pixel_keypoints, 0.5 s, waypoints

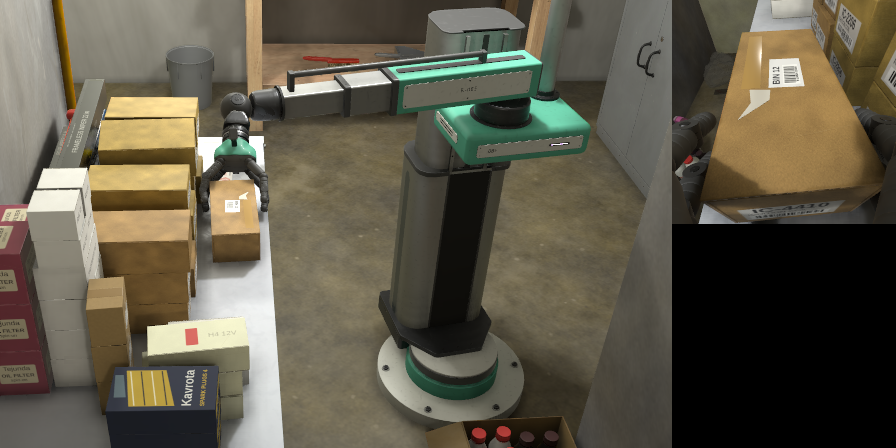R -216 -47 1791, 5 87 -48, -100 1 -9, 108, tips 18 -62 147, 18 62 147, -18 62 146, -18 -62 147. Camera 1962, 4 -83 -56

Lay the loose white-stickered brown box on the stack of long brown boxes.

R395399496425467498369470494t500500500i500500500m500500500r500500500
